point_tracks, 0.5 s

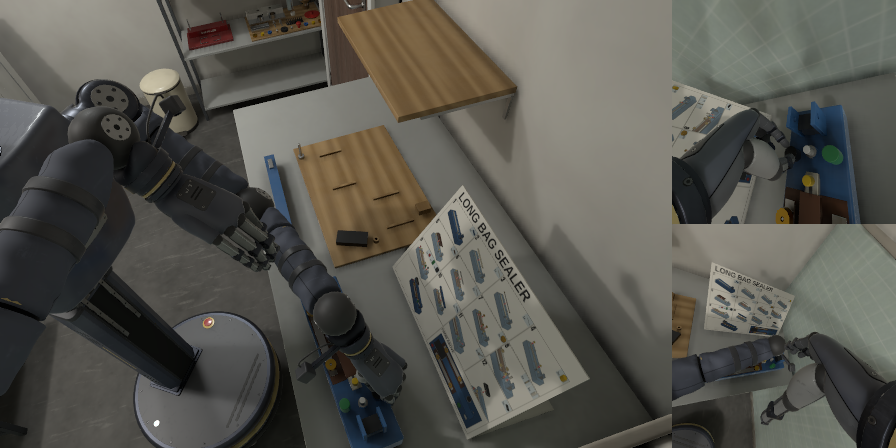R -150 25 613, 8 59 80, 95 20 -24, 96, tips 15 -12 123, 21 106 124, 4 106 125, -13 107 122, -28 104 102. L 83 326 792, 7 59 80, -77 -48 42, 4, tips 15 -34 123, 16 -60 125, 7 -44 70, -10 -40 62, -21 -39 56. Camera 931, -8 -59 -80
0: (209.9, 186.9, 0.517)
1: (202.0, 231.9, 0.627)
2: (270.8, 247.9, 0.600)
3: (0.015, -0.012, 0.123)
4: (0.021, 0.106, 0.124)
5: (0.004, 0.106, 0.125)
6: (-0.013, 0.107, 0.122)
7: (-0.028, 0.104, 0.102)
10: (378.3, 372.2, 0.696)
11: (372.7, 386.5, 0.798)
12: (382.6, 394.5, 0.787)
13: (0.015, -0.034, 0.123)
14: (0.016, -0.060, 0.125)
15: (0.007, -0.044, 0.070)
16: (-0.010, -0.040, 0.062)
17: (-0.021, -0.039, 0.056)

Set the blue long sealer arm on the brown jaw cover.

0: (207.6, 184.8, 0.518)
1: (200.3, 230.3, 0.628)
2: (269.0, 246.1, 0.600)
10: (377.1, 370.1, 0.695)
11: (369.2, 382.8, 0.799)
12: (384.5, 395.2, 0.783)
13: (0.016, -0.024, 0.125)
14: (0.015, -0.068, 0.126)
15: (0.006, -0.044, 0.073)
16: (-0.010, -0.041, 0.066)
17: (-0.021, -0.039, 0.059)
